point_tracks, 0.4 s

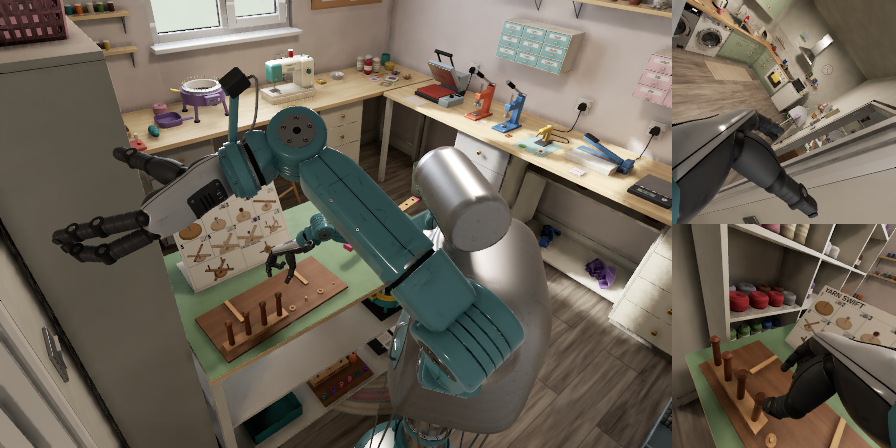R -181 166 1316, -21 95 25, -90 -28 32, 30, tips 15 15 124, 15 78 125, 6 44 74. L -255 -32 446, -98 -10 19, 19 -82 54, 96, tips 15 12 123, 21 -106 124, 4 -106 125. Base. Camera 1120, 3 -80 -60
0: (284.4, 239.9, 1.286)
1: (284.5, 278.0, 1.308)
2: (270.8, 272.8, 1.324)
3: (0.015, 0.015, 0.124)
4: (0.015, 0.078, 0.125)
5: (0.006, 0.044, 0.074)
10: (199.6, 203.4, 0.423)
11: (122.3, 153.7, 0.477)
12: (68.5, 239.0, 0.415)
13: (0.015, 0.012, 0.123)
14: (0.021, -0.106, 0.124)
15: (0.004, -0.106, 0.125)
base: (0.000, 0.000, 0.000)

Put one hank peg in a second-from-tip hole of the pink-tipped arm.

0: (285.7, 240.9, 1.286)
1: (285.9, 279.1, 1.307)
2: (272.0, 273.9, 1.324)
3: (0.016, 0.015, 0.124)
4: (0.016, 0.078, 0.125)
10: (199.5, 203.4, 0.423)
11: (122.1, 153.8, 0.478)
12: (68.4, 239.1, 0.415)
